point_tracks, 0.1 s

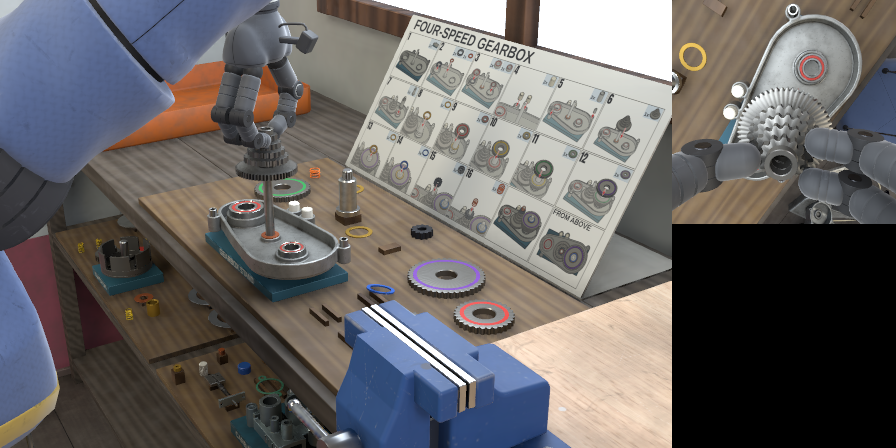R -98 -116 1274, 3 92 40, -52 36 -78, 27, tips 0 -28 160, 15 23 161, -15 22 161. Base. Camera 597, -2 -92 -40
0: (258.3, 51.9, 1.225)
1: (273.2, 133.7, 1.292)
2: (253.3, 143.6, 1.255)
3: (0.000, -0.028, 0.160)
4: (0.015, 0.023, 0.161)
5: (-0.015, 0.022, 0.161)
base: (0.000, 0.000, 0.000)

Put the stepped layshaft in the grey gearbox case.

0: (258.3, 57.4, 1.228)
1: (270.2, 140.2, 1.289)
2: (256.4, 147.2, 1.264)
3: (0.000, -0.010, 0.149)
4: (0.015, 0.010, 0.154)
5: (-0.015, 0.008, 0.154)
